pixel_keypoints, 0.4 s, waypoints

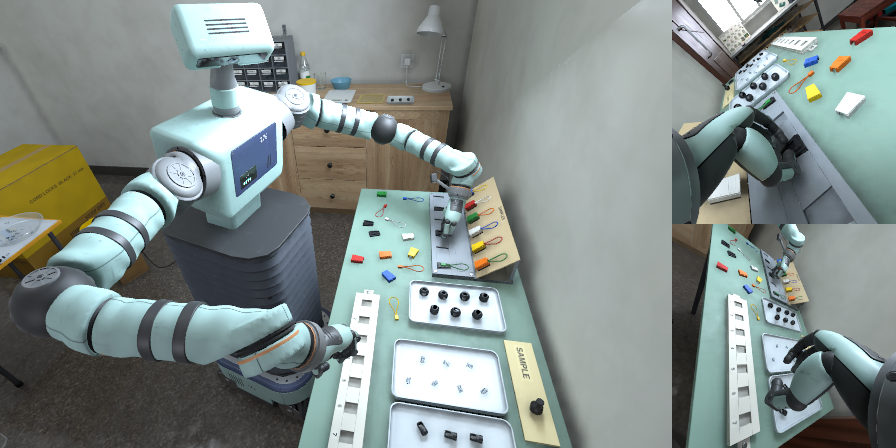R 1 229 561, 7 78 62, 82 -40 41, 15, tips 14 20 91, 14 59 91, 5 36 62. L 317 30 1011, -13 76 64, 19 -61 77, 5, tips 15 -25 90, 16 -49 92, 6 -36 57. Base. Camera 688, -6 -78 -62

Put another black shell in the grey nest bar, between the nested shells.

R494639500490715498509695502t500499500m500500500 L615465503606513498606518505t501496499i500503499m500500500 B500500500
